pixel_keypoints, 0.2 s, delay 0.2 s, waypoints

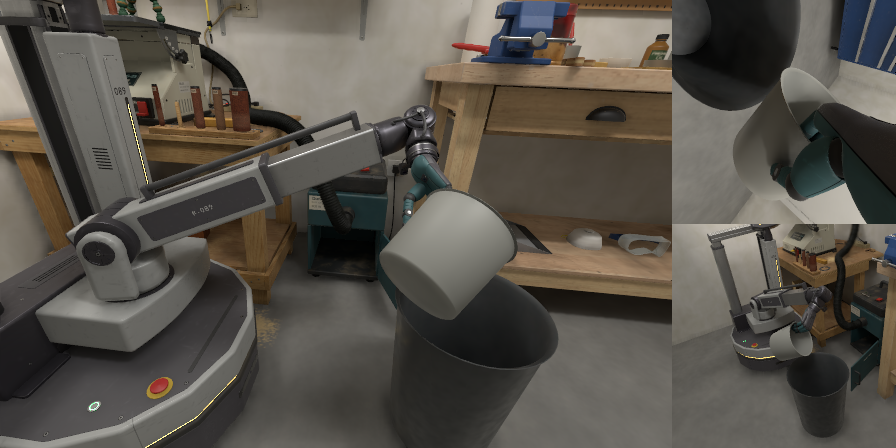R 142 0 572, -62 71 -33, 78 57 -26, 0, tips 16 43 121, 21 57 122, 4 52 123, -13 53 119, -28 55 107. Camera 842, 4 -89 -45

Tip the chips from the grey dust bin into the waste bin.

R609467580584497514594511515t499528483i499483493m501491495r501495498l501500500
